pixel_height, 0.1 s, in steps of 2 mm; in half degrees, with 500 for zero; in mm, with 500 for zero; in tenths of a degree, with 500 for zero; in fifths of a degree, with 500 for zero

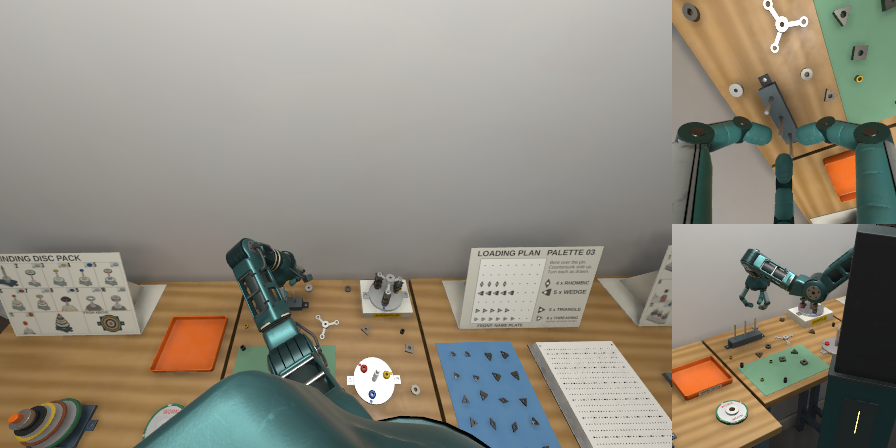R -159 707 397, 0 100 0, -81 0 -59, 28, tips 0 -22 136, 19 11 136, -20 11 136. Base. Head 49 46. Camera 1729, 0 72 69, 100 0 0

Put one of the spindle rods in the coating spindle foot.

R285287511500500500499t500500500i500500500m500500500 E502500
